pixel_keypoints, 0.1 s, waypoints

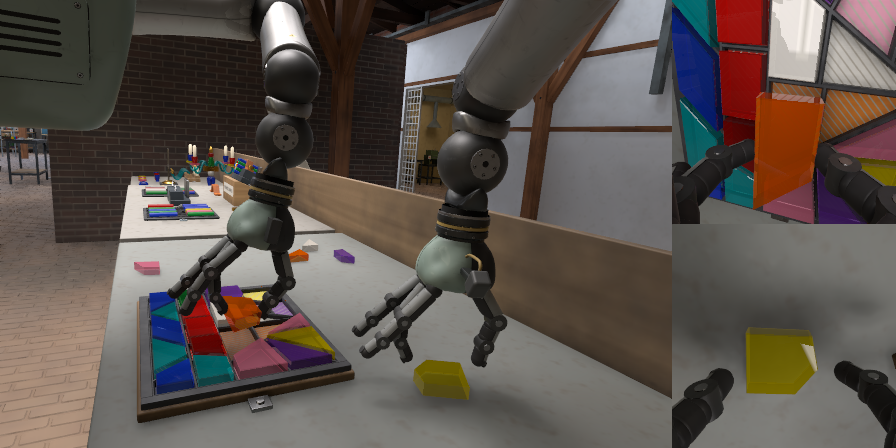R 133 158 533, -9 98 19, -99 -8 -7, 74, tips 0 -47 145, 23 98 133, 0 45 147, -23 103 129. L -128 112 594, -26 96 8, 87 19 45, 38, tips 0 30 145, 23 -89 140, 0 -26 146, -23 -77 145. Base. Camera 298, 5 -98 -19

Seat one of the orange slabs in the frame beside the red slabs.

R619549499643692499566684499t500499500i500504496m500500500r500501500 L427502499421628496390624505t500489497i500498499m500517495r500499500 B500500500
